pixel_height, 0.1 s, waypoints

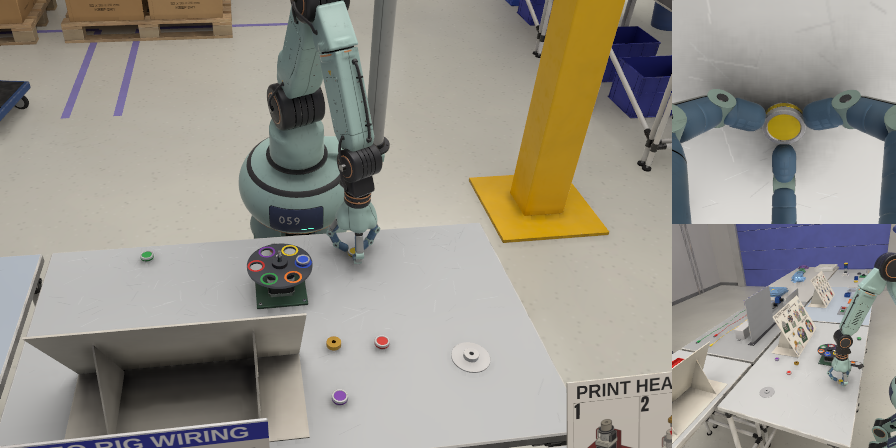R 66 981 1165, 0 100 0, 93 0 -38, 30, tips 0 -23 132, 20 11 133, -20 12 132. Base. Camera 990, 1 61 79, 100 -2 0

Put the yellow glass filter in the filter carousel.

R353254004500500500493t500503500i495498500m504497500 B500500500
